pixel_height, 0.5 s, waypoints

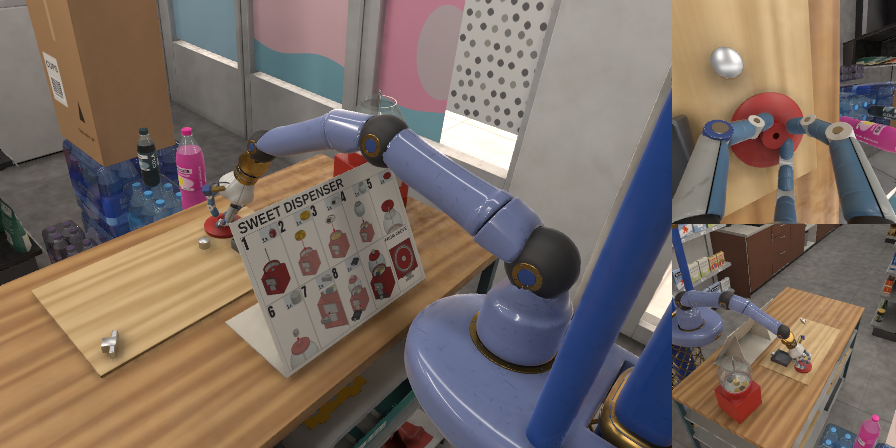R -253 726 1083, -47 87 15, -15 -25 96, 22, tips 0 -22 146, 11 6 142, -18 14 146. Base. Camera 766, 3 56 83, 100 -5 0

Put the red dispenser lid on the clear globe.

R227195095500500500486t500507497i499499500m508489495 B500500500
